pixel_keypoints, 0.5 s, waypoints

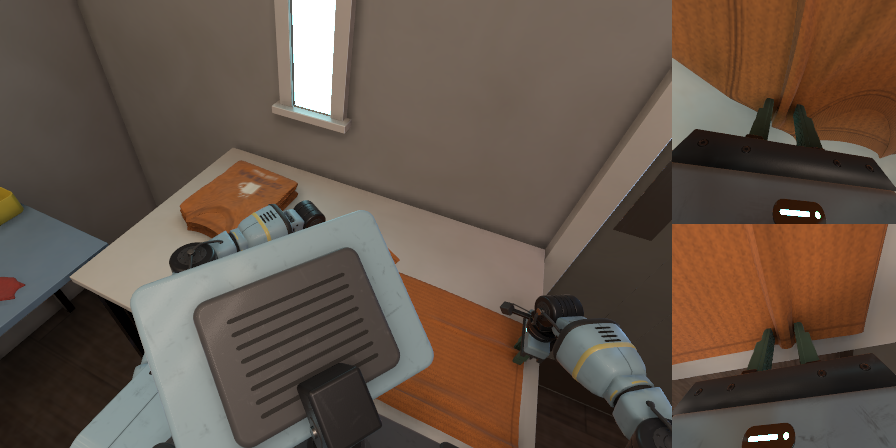R 475 336 941, -6 70 71, 41 -63 66, 29. L -82 130 1108, -5 71 70, -41 63 -66, 29. Base. Camera 887, 5 -71 -70

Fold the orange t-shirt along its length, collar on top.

R701662498680705501681686495 L471526500469572503474558497 B500500500
